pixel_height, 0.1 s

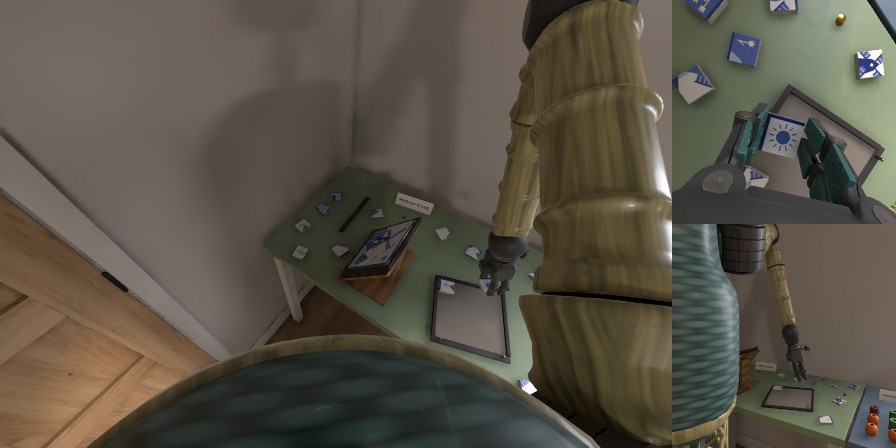R 493 792 415, 27 96 1, 1 1 -100, 49. Camera 883, 0 77 64, 100 0 0

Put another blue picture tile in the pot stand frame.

R498290078499525500495
